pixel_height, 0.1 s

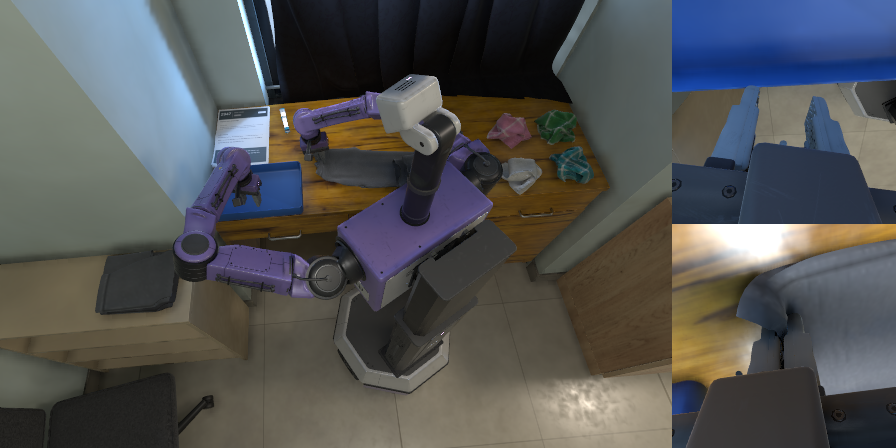R -106 1164 897, 18 98 1, 98 -18 8, 7. L -326 1069 664, 0 100 -1, 98 0 -17, 40. Base. Camera 1179, -4 88 47, 100 4 0

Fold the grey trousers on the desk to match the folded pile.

R321158017500500501499 L250199110 B500500500
